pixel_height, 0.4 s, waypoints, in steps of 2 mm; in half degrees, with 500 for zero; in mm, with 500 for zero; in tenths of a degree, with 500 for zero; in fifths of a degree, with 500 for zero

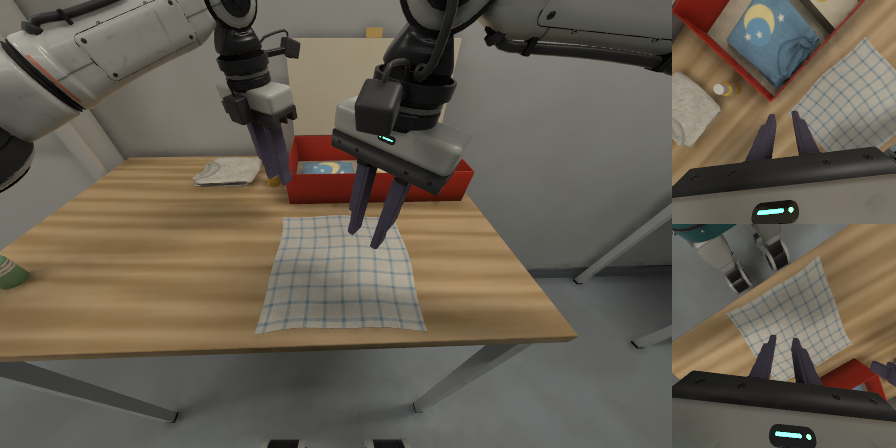R 46 236 237, -11 99 6, -79 -12 61, 29. L -119 240 409, 6 99 10, 80 1 -60, 30. Base. Head 0 43. Camera 1169, 0 68 73, 100 0 0

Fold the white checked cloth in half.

R307292443499444490500 L282198441490446502500 B500500500
